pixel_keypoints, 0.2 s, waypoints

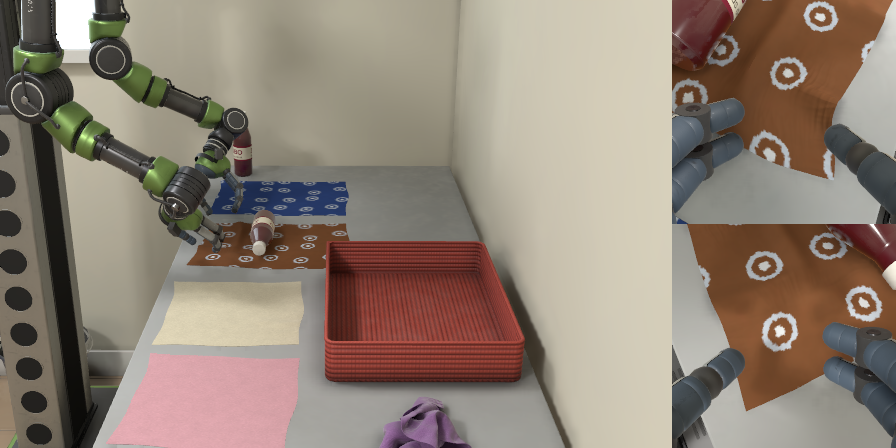R -296 40 1883, 29 51 81, 91 11 -40, 47, tips 0 -33 145, 12 32 147, -12 32 147. L -285 -42 2100, 24 92 -30, -94 15 -32, 49, tips 0 34 146, 12 -32 147, -12 -32 147. Base. Camera 1587, 0 -93 -37

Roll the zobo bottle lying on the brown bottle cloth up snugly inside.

R343502497353528502383530503t500500500i500500500m500500500 L376419509373480502398475499t500500500i500500500m500500500 B500500500
